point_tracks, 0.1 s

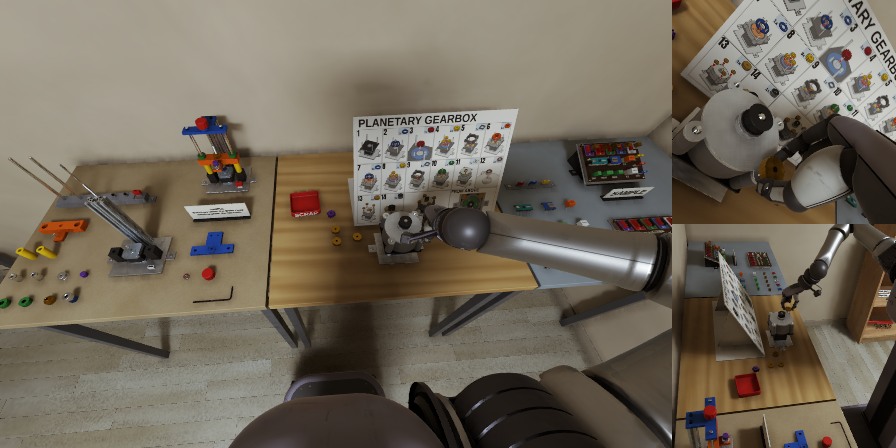R 208 22 628, 0 55 83, 13 -83 55, 11, tips 13 23 105, 13 56 105, 6 37 55, -9 35 49. Base. Camera 669, 0 -55 -83
0: (440.4, 200.6, 0.527)
1: (424.2, 238.1, 0.619)
2: (423.5, 226.9, 0.636)
3: (0.013, 0.023, 0.105)
4: (0.013, 0.056, 0.105)
5: (0.006, 0.037, 0.055)
6: (-0.009, 0.035, 0.049)
base: (0.000, 0.000, 0.000)

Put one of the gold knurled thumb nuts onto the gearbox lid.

0: (439.7, 202.0, 0.531)
1: (423.5, 237.1, 0.626)
2: (423.1, 229.8, 0.637)
3: (0.014, 0.029, 0.103)
4: (0.014, 0.050, 0.104)
6: (-0.009, 0.034, 0.050)
base: (0.000, 0.000, -0.001)
